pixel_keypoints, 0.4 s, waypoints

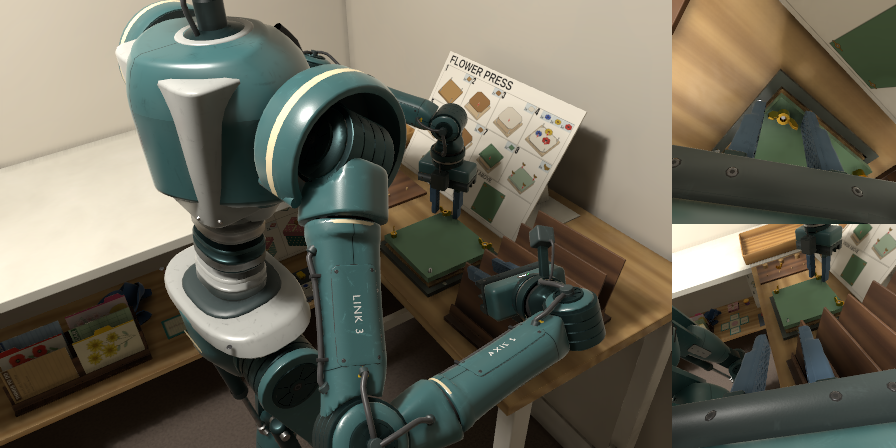R 232 71 895, -26 -20 94, 94 -27 20, 32. L 238 -31 1257, 9 80 59, 83 27 -49, 38. Base. Camera 793, -9 -80 -60

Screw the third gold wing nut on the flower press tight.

R694604501634574500663560500 L610406500613477510604478489 B500500500
